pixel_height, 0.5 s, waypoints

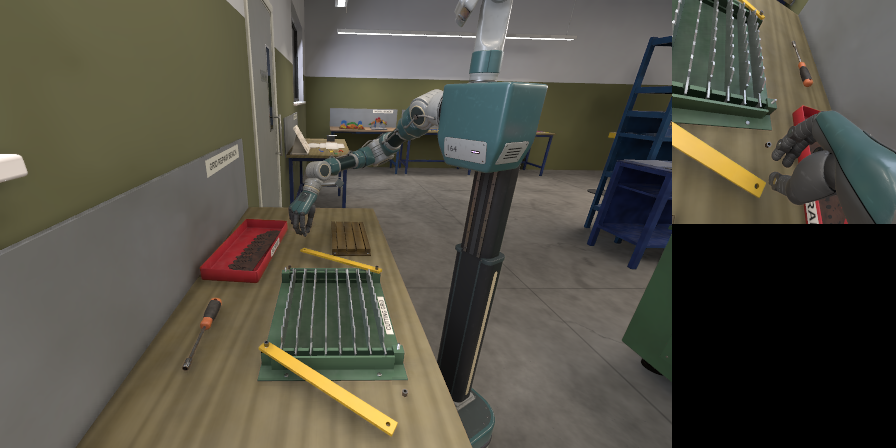R -100 440 1006, -1 100 1, -51 0 -86, 12, tips 15 33 125, 24 60 126, 6 60 125, -10 40 66, -21 39 59. Base. Camera 553, 1 38 93, 100 -2 0

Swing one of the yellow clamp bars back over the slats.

R305230114500500500500t500500499i500501499m500500500r500500500l500500500 B500487499
